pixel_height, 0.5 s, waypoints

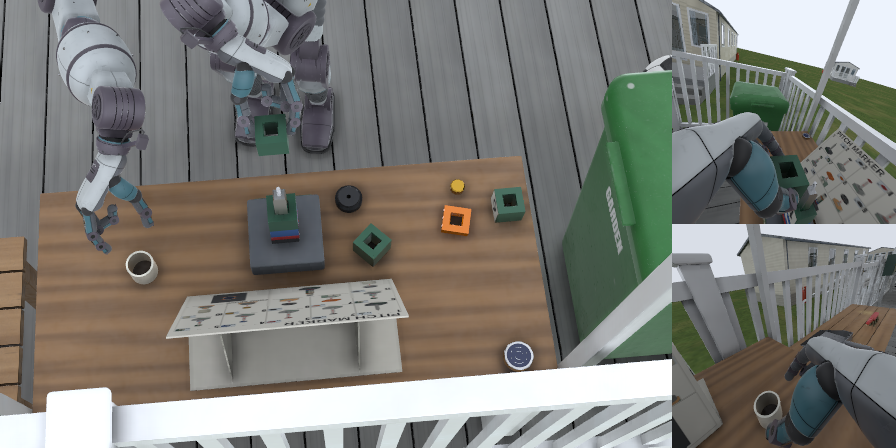R -430 1697 636, 34 81 -48, -82 0 -57, 48, tips 22 11 154, 21 105 154, 9 54 93. L -127 1473 755, 6 71 -70, -100 2 -7, 31, tips 22 -23 153, 22 -92 154, 9 -56 79. Camera 1804, -1 93 36, 100 1 0

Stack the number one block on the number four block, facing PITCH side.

R124232107500500500499t500500499i500500500m500500500 L274170314500500500484t502471493i504529493m500500499
